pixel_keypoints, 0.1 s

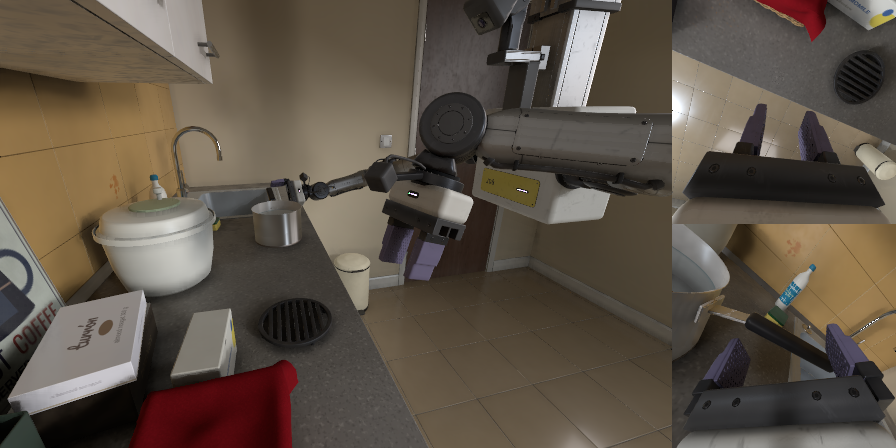R -232 -110 1166, -92 14 -37, -26 -92 29, 94. L 92 49 396, -29 94 17, -47 -30 83, 42. Base. Camera 407, -1 -94 -34

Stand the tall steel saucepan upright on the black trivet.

R462453492436478491430438491 L599423500 B500500500
